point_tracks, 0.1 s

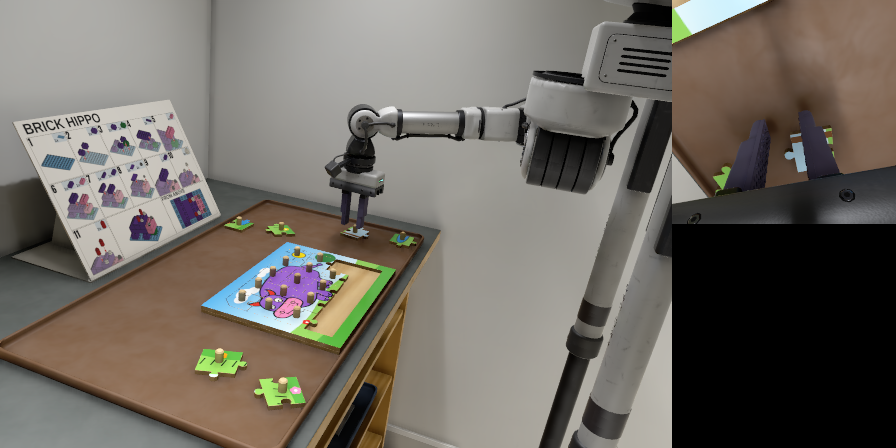R 37 -7 1215, -9 93 36, -87 -25 42, 27. Base. Camera 482, 10 -93 -35
0: (357.3, 168.1, 1.173)
1: (361.0, 222.4, 1.205)
2: (342.6, 217.3, 1.225)
base: (0.000, 0.000, 0.000)

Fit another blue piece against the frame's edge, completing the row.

0: (360.8, 163.3, 1.216)
1: (365.0, 214.8, 1.256)
2: (345.2, 211.8, 1.262)
